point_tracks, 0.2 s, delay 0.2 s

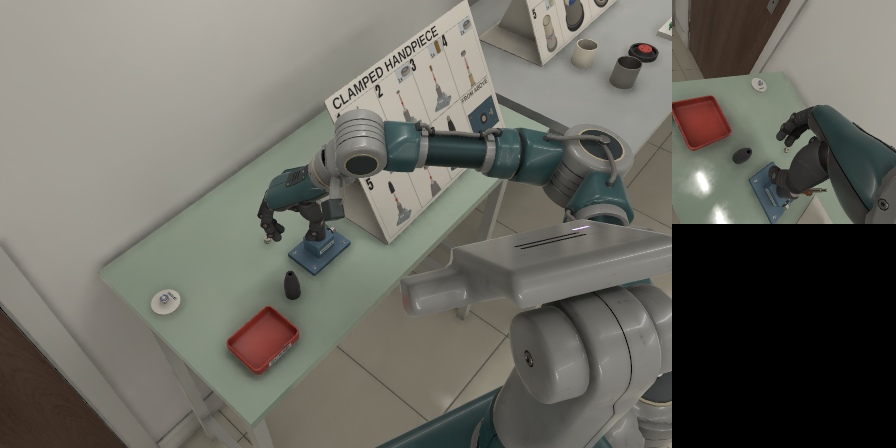R -68 14 928, 2 64 77, -98 -13 14, 36, tips 15 21 124, 24 72 125, 6 72 126, -10 40 66, -21 39 59. Base. Camera 864, -3 -64 -77
0: (286.2, 180.2, 0.835)
1: (309.7, 234.1, 0.924)
2: (275.9, 229.6, 0.931)
3: (0.015, 0.021, 0.124)
4: (0.024, 0.072, 0.125)
5: (0.006, 0.072, 0.126)
6: (-0.010, 0.040, 0.066)
7: (-0.021, 0.039, 0.059)
base: (0.000, 0.000, 0.000)

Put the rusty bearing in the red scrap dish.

0: (306.7, 129.1, 0.840)
1: (327.9, 187.6, 0.929)
2: (294.4, 183.4, 0.936)
6: (-0.010, 0.041, 0.066)
